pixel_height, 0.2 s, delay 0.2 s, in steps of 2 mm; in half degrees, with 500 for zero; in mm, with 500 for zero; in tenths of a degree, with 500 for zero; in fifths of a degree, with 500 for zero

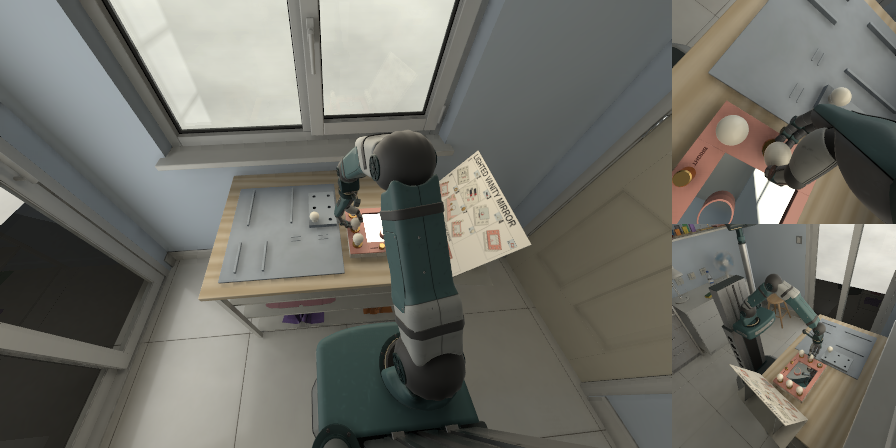R 74 686 547, 60 80 -6, -79 60 7, 33, tips 15 23 124, 24 71 125, 7 71 125. Base. Head -5 52. Camera 1528, 0 79 62, 100 0 0

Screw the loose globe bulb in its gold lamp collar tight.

R355220421501604500485t501516496i499492498m500490497 B500500500
